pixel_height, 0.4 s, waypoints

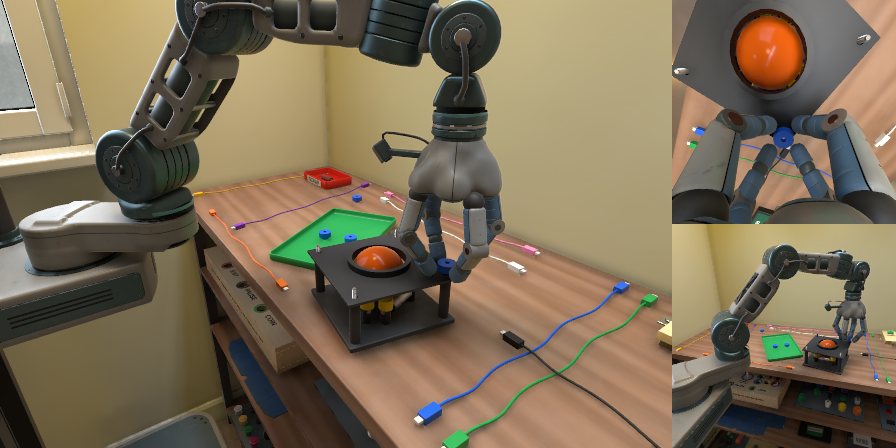R 137 248 463, 0 100 0, 98 0 22, 31, tips 0 -25 158, 26 0 158, 0 25 157, -26 0 157. Base. Camera 345, -1 38 92, 100 3 0

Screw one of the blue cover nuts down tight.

R447259098500395500501t500500500i499500500m500500500r500500500 B500500500
